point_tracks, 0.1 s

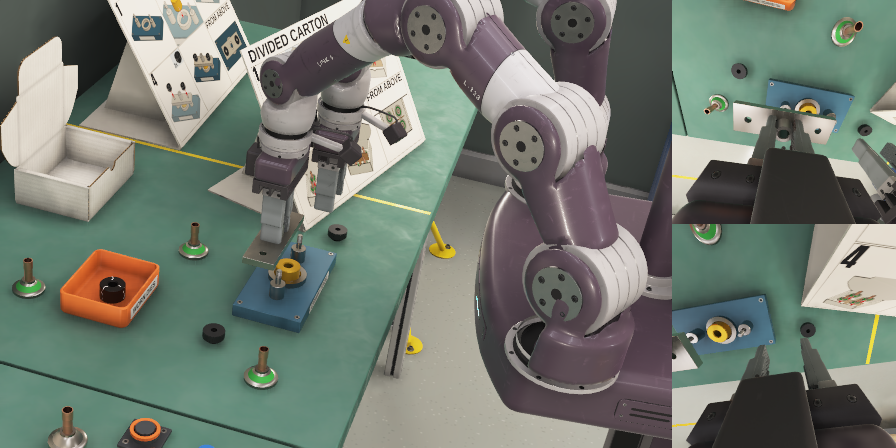R -10 -45 1682, -12 85 52, 24 -48 84, 46. L -83 5 1527, -12 85 52, 26 -47 84, 24. Base. Camera 948, 12 -84 -52
0: (338.2, 121.8, 1.620)
1: (322.7, 203.4, 1.654)
2: (333.6, 183.3, 1.710)
10: (282.8, 148.7, 1.465)
11: (279.2, 218.8, 1.546)
12: (269.3, 234.1, 1.509)
base: (0.000, 0.000, 0.000)

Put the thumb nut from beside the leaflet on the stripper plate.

0: (348.9, 125.0, 1.662)
1: (331.6, 203.8, 1.698)
2: (346.3, 185.0, 1.752)
10: (297.4, 143.8, 1.505)
11: (290.8, 215.8, 1.576)
12: (286.4, 222.8, 1.559)
